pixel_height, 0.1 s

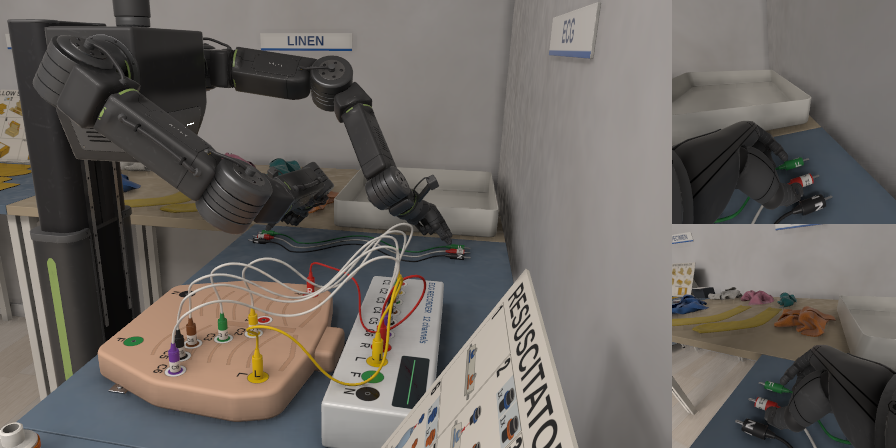R -145 391 1234, -63 76 15, 24 0 97, 19, tips 12 17 104, 13 62 105, 6 37 62, -8 34 55, -18 32 50. L 246 391 1148, 64 75 -14, -21 0 -98, 20, tips 13 -17 104, 13 -62 105, 5 -36 62, -8 -34 55, -18 -33 50. Base. Camera 431, 0 30 95, 100 0 0

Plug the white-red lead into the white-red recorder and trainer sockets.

R270226031500499500496t500505500i500495500m500500500r500500499l500500500 L449240030500502500496t500496500i500505500m500500500l500500500 B500500500
